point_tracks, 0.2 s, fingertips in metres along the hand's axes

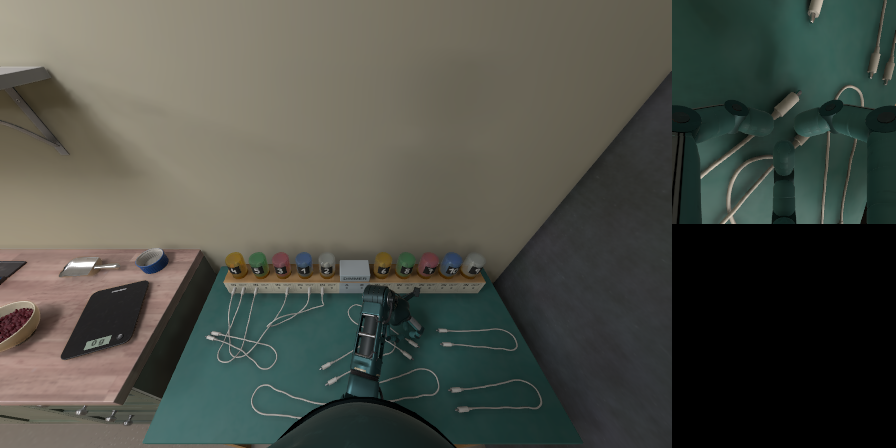R 233 359 740, 47 83 29, -19 42 -89, 20, tips 0 -18 136, 16 9 136, -16 9 136. Base. Head 17 43. Camera 801, 0 -73 -68
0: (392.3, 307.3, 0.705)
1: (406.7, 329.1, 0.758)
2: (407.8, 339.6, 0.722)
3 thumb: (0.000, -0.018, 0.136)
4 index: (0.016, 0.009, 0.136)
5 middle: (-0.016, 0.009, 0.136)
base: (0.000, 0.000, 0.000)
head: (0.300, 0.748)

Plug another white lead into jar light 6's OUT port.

0: (396.4, 312.4, 0.707)
1: (410.4, 334.4, 0.758)
2: (411.5, 343.3, 0.728)
3 thumb: (0.000, -0.015, 0.135)
4 index: (0.011, 0.006, 0.134)
5 middle: (-0.012, 0.007, 0.134)
head: (0.298, 0.748)
